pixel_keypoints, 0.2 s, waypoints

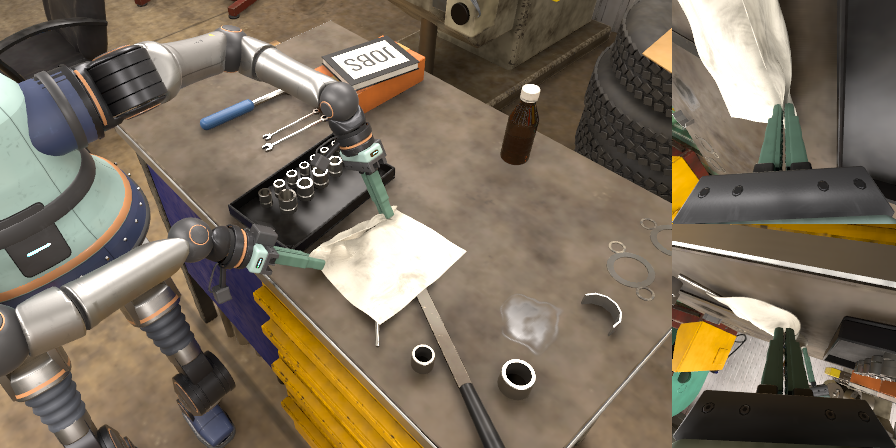R -35 66 972, 80 18 57, -45 -43 78, 2. L 94 -25 1071, 39 83 40, -55 -15 82, 3. Camera 1651, -4 -68 -73

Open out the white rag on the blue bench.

R418540497481560500477553496 L525397501546478499552479503
